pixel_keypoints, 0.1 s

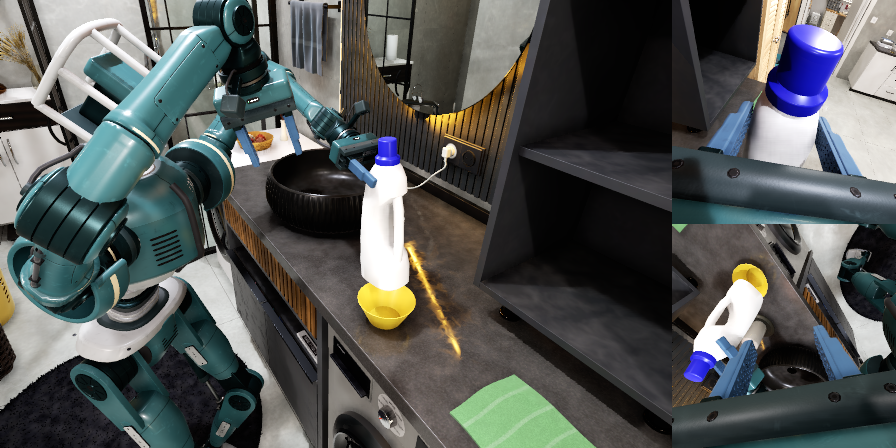R -99 -118 668, 22 69 69, -96 28 2, 62. L 100 -97 830, 57 64 -51, -80 29 -53, 65. Camera 1621, 1 -86 -51

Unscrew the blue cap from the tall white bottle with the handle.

R430284526470388503423393518 L497383484509438480540427466
